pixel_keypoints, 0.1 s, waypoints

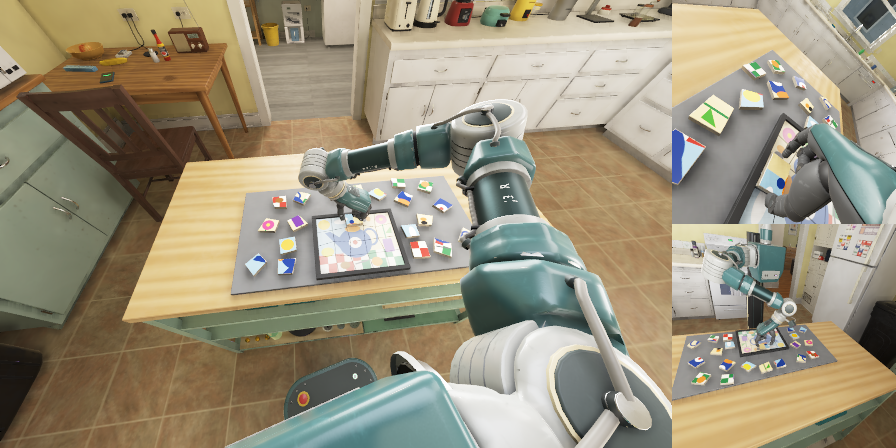R 54 -25 679, -1 61 79, 99 -9 8, 34, tips 15 13 124, 15 80 125, 6 44 65, -10 42 58, -22 41 52. Base. Camera 581, 0 -58 -81

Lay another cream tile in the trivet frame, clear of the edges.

R508431506500479502514473509t500500500i500499500m500499508r500498507l501499504 B500500500
